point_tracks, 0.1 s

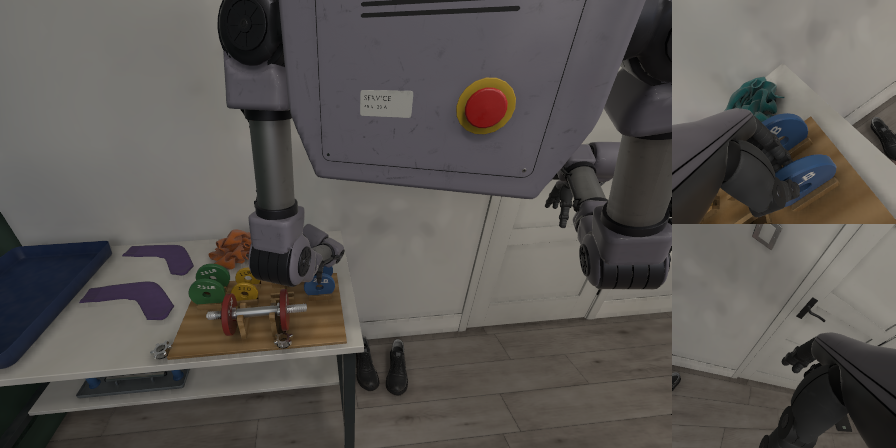R 625 -30 894, 2 86 51, 31 -49 82, 96, tips 15 -12 123, 26 105 124, 5 106 125, -16 106 122, -40 102 103. L -57 176 1059, 3 91 42, 9 42 -90, 9, tips 15 -31 124, 21 -55 125, 5 -55 125, -11 -55 122, -29 -51 110. Base. Camera 1590, -2 -86 -51
0: (571.4, 172.5, 0.833)
1: (562.0, 222.5, 0.847)
2: (551.2, 203.5, 0.941)
3: (0.015, -0.012, 0.123)
4: (0.026, 0.105, 0.124)
5: (0.005, 0.106, 0.125)
6: (-0.016, 0.106, 0.122)
7: (-0.040, 0.102, 0.103)
10: (316.1, 244.1, 1.009)
11: (318.3, 278.1, 1.046)
12: (317.9, 273.1, 1.072)
13: (0.015, -0.031, 0.124)
14: (0.021, -0.055, 0.125)
15: (0.005, -0.055, 0.125)
16: (-0.011, -0.055, 0.122)
17: (-0.029, -0.051, 0.110)
base: (0.000, 0.000, 0.000)

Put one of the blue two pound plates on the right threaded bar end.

0: (571.4, 172.6, 0.833)
1: (562.0, 222.7, 0.847)
2: (551.1, 203.6, 0.941)
10: (315.9, 240.6, 0.995)
11: (317.9, 273.8, 1.040)
12: (317.7, 270.2, 1.058)
13: (0.019, -0.066, 0.108)
14: (0.019, -0.036, 0.116)
15: (0.005, -0.045, 0.120)
16: (-0.010, -0.047, 0.118)
17: (-0.029, -0.050, 0.110)
